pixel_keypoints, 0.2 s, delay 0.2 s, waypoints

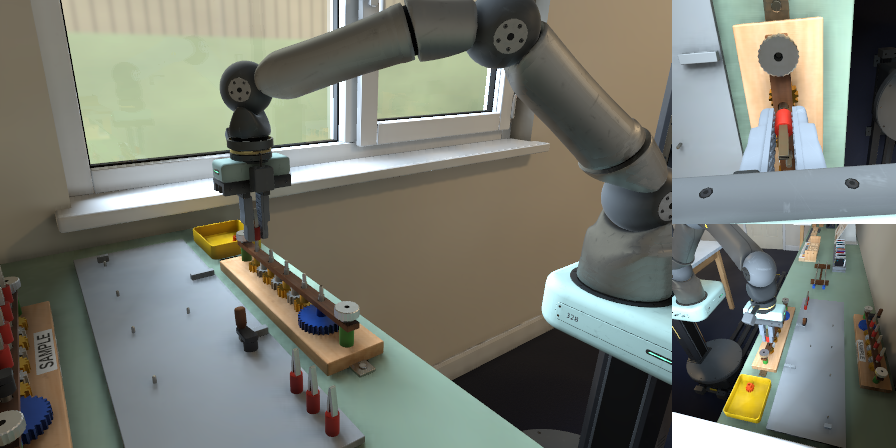R -130 13 746, 0 94 33, 83 -19 52, 13. Camera 1143, 0 -94 -33

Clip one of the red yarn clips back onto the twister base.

R416413506414523510426519501
